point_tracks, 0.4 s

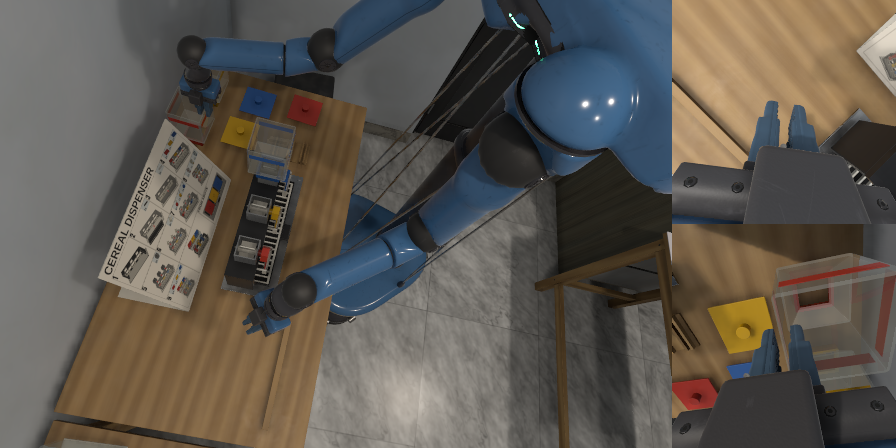R -379 -331 1164, -18 35 92, -96 -28 -8, 14. L -209 250 991, -59 49 64, -44 -86 25, 14. Base. Camera 1179, 18 -35 -92
0: (198.4, 80.7, 1.054)
1: (209.9, 110.5, 1.166)
2: (198.3, 106.9, 1.163)
10: (274.3, 307.1, 0.914)
11: (247.7, 318.0, 0.995)
12: (253.0, 330.6, 0.987)
base: (0.000, 0.000, 0.000)

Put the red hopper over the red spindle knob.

0: (199.2, 82.8, 1.062)
1: (210.5, 112.2, 1.174)
2: (199.0, 108.7, 1.171)
10: (274.4, 307.1, 0.914)
11: (247.7, 318.0, 0.995)
12: (253.0, 330.6, 0.987)
